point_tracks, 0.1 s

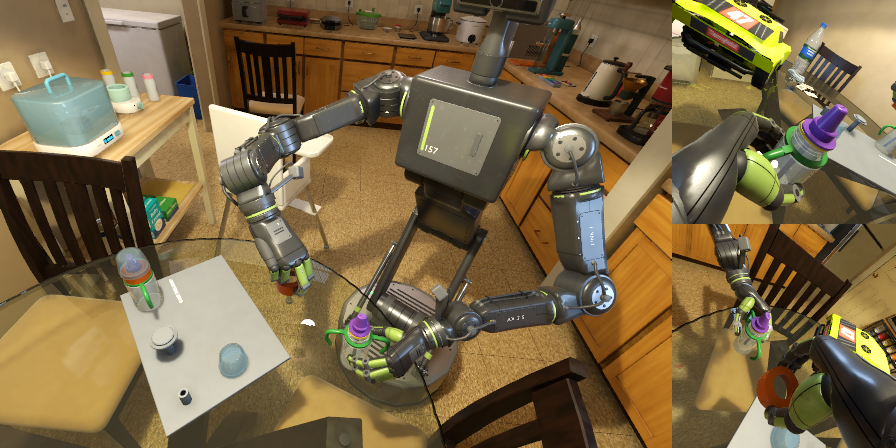R -90 107 635, -8 77 63, 70 49 -51, 48, tips 15 15 124, 24 77 126, 6 77 125, -10 42 56, -22 42 51. L 50 261 688, -87 6 48, 37 -57 74, 53, tips 16 -13 124, 22 -81 126, 4 -81 125, -12 -78 121, -28 -76 109. Base. Camera 693, 8 -77 -64
0: (288.5, 231.3, 0.559)
1: (278.9, 267.5, 0.652)
2: (300.4, 287.3, 0.618)
3: (0.015, 0.015, 0.124)
4: (0.024, 0.077, 0.126)
5: (0.006, 0.077, 0.125)
6: (-0.010, 0.042, 0.056)
7: (-0.022, 0.042, 0.051)
10: (414.1, 352.8, 0.630)
11: (363.6, 331.3, 0.715)
12: (352.8, 360.3, 0.661)
13: (0.016, -0.013, 0.124)
14: (0.022, -0.081, 0.126)
15: (0.004, -0.081, 0.125)
16: (-0.012, -0.078, 0.121)
17: (-0.028, -0.076, 0.109)
base: (0.000, 0.000, 0.000)

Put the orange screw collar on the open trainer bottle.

0: (315.3, 235.8, 0.541)
1: (302.4, 275.8, 0.628)
2: (324.0, 289.2, 0.606)
3: (0.016, 0.032, 0.122)
4: (0.023, 0.068, 0.124)
5: (0.006, 0.067, 0.123)
6: (-0.011, 0.043, 0.056)
10: (413.8, 353.1, 0.632)
11: (362.5, 334.4, 0.711)
12: (353.9, 357.4, 0.669)
13: (0.014, -0.039, 0.119)
14: (0.021, -0.066, 0.124)
15: (0.004, -0.073, 0.124)
16: (-0.012, -0.074, 0.121)
17: (-0.028, -0.077, 0.109)
